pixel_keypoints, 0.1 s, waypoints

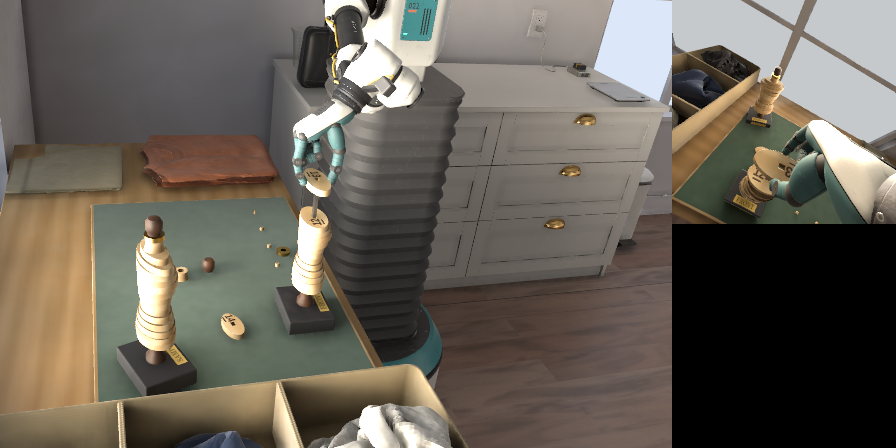R -34 -81 1224, -4 95 30, -95 6 -32, 23, tips 14 19 124, 14 70 125, 7 45 63, -10 43 56, -22 42 50. Base. Camera 822, 11 -87 -47

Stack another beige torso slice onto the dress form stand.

R482331502487432500472434503t502527493i504476492m500500500r500500500l500500500 B499500500
